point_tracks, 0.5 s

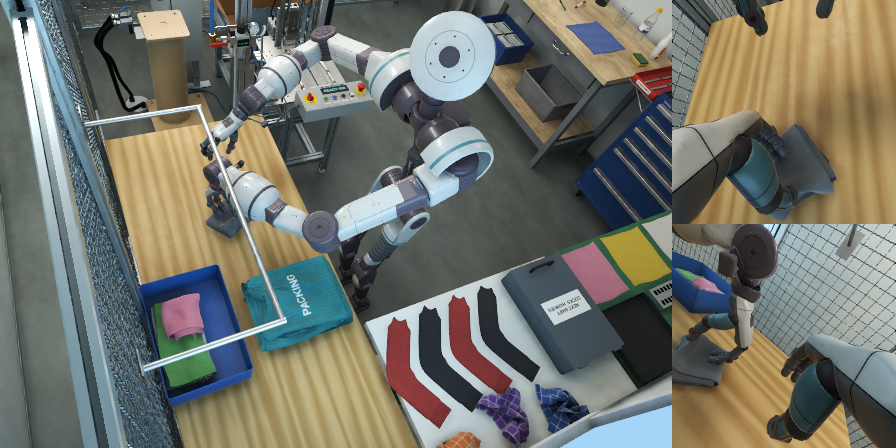R -465 -284 1909, -36 63 69, -69 32 -65, 71, tips 21 13 154, 30 103 154, 5 104 155. L -425 -51 1884, 29 75 60, 80 16 -58, 51, tips 21 -22 153, 30 -94 154, 6 -93 154. Base. Camera 1669, 19 -54 -82
0: (224.3, 128.6, 1.827)
1: (227.7, 149.1, 1.939)
2: (208.4, 154.1, 1.880)
3: (0.021, 0.013, 0.154)
4: (0.030, 0.103, 0.154)
5: (0.005, 0.104, 0.155)
10: (213.4, 185.8, 1.812)
11: (233.0, 211.3, 1.863)
12: (220.9, 208.7, 1.905)
13: (0.021, -0.022, 0.153)
14: (0.030, -0.094, 0.154)
15: (0.006, -0.093, 0.154)
base: (0.000, 0.000, 0.000)

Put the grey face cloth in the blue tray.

0: (224.4, 128.5, 1.827)
1: (227.7, 149.0, 1.939)
2: (208.4, 154.1, 1.879)
3: (0.021, 0.012, 0.153)
4: (0.030, 0.103, 0.155)
10: (213.4, 185.0, 1.808)
11: (233.0, 210.6, 1.859)
12: (220.9, 208.0, 1.901)
